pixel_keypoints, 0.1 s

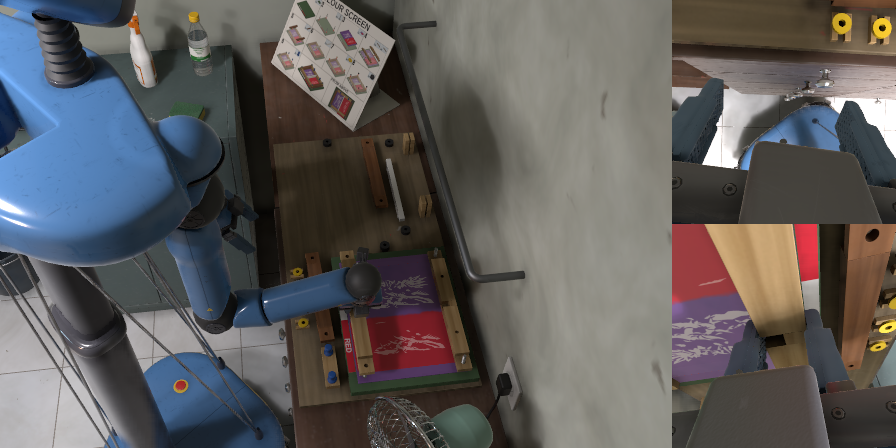R 48 191 1727, -4 33 94, -99 10 -8, 34. L -215 21 1845, 57 52 64, 0 78 -63, 94. Base. Camera 1547, 0 -63 -77

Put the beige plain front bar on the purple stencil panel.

R523605505527622504510625505 L382473500412538500415485500 B500500500
